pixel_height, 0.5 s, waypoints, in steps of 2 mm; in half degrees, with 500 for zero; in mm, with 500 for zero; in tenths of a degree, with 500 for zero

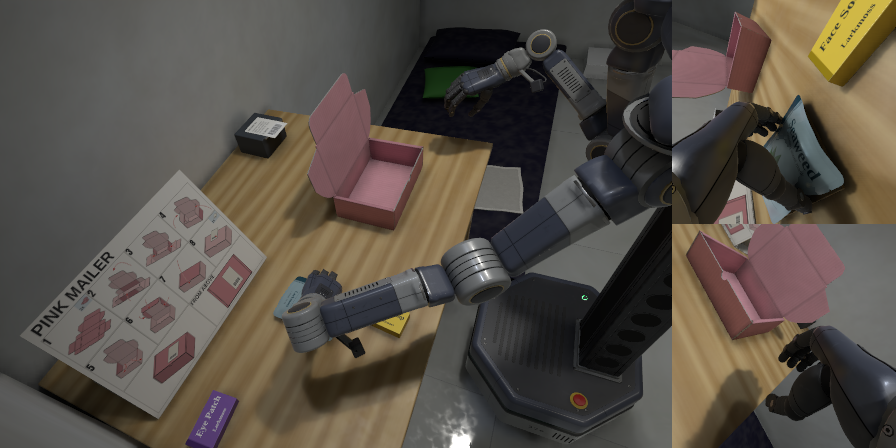R 252 709 969, -32 94 14, -94 -30 -15, 46, tips 15 16 125, 21 77 125, 4 77 125, -12 78 122, -28 79 110. L -149 816 461, -38 89 24, -48 3 -87, 96, tips 15 14 122, 21 -104 125, 4 -101 125, -12 -100 121, -28 -103 103. Base. Camera 1613, -10 76 65, 99 14 0

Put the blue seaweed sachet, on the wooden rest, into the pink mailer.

R461111452500500500501t500500500i500500500m500500500r500500500l500500500 L318305399500500500486t500488502i500507501m500510500r500510500l500496498 B500500500
